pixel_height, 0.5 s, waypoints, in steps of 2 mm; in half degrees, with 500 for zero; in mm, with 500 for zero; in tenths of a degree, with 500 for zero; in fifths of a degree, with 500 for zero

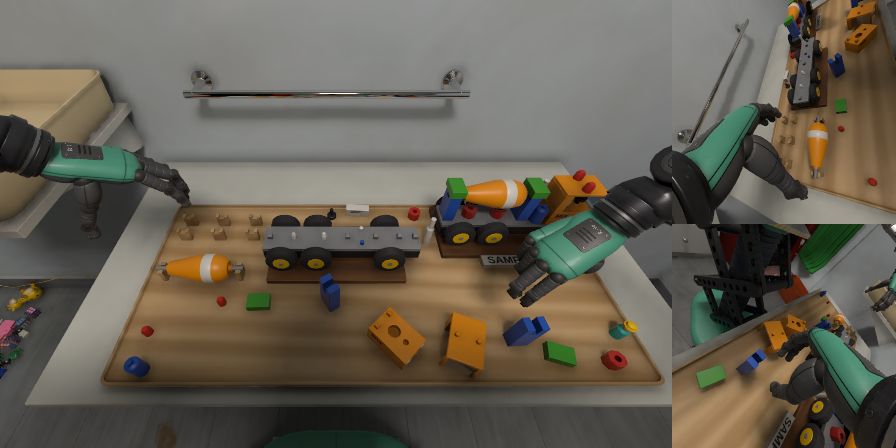R 315 427 222, -1 100 1, -93 -1 -37, 42, tips 15 18 124, 24 75 125, 6 76 125, -10 40 66, -22 39 60. L -302 351 309, -1 100 0, -85 -1 -53, 96, tips 15 19 120, 21 -112 120, 4 -113 121, -12 -113 118, -29 -110 98. Base. Head 0 43. Camera 1291, 0 77 64, 100 0 0

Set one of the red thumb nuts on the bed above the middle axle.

R640334423499557499499t500500500i500500500m500499500r500500500l500500500 L141215470t500500500i500500500m500501500r500500501l500499500 B500500500 E500500
